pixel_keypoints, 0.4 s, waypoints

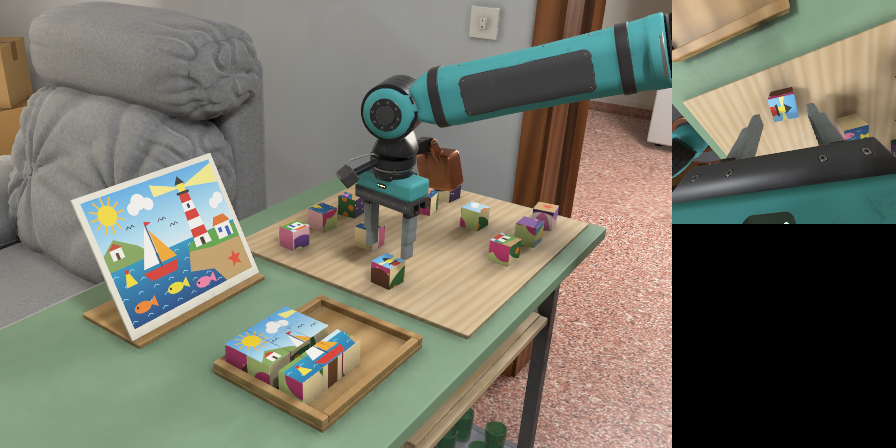R 85 31 1125, -1 91 42, -72 -30 63, 62. Camera 577, 1 -91 -42

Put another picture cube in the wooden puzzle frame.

R554456514
